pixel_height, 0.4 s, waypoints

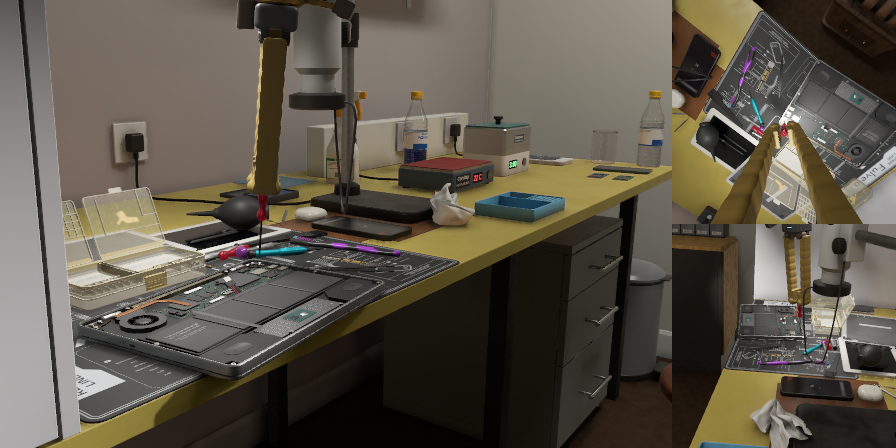R -94 138 913, -9 99 7, 14 8 -99, 12. Camera 274, 0 22 98, 100 0 0

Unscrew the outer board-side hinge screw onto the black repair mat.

R264175136493572505488
